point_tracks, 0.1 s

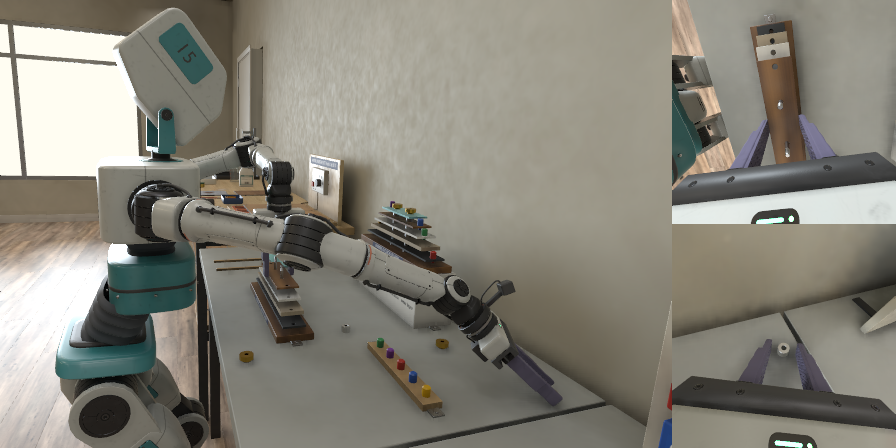R 403 313 859, 72 69 -1, -19 18 -96, 45. L -153 124 1207, -4 98 21, 94 -4 33, 55. Base. Camera 477, 4 -98 -20
0: (501.5, 344.3, 0.861)
1: (543.4, 379.3, 0.891)
2: (552.4, 397.6, 0.828)
10: (278.0, 225.7, 1.182)
11: (291.3, 268.7, 1.219)
12: (263.5, 270.7, 1.194)
base: (0.000, 0.000, 0.000)

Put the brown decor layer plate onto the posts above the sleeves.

0: (501.6, 344.2, 0.861)
1: (546.0, 384.6, 0.871)
2: (549.5, 391.6, 0.847)
10: (278.3, 225.9, 1.184)
11: (294.8, 269.0, 1.223)
12: (260.0, 271.2, 1.191)
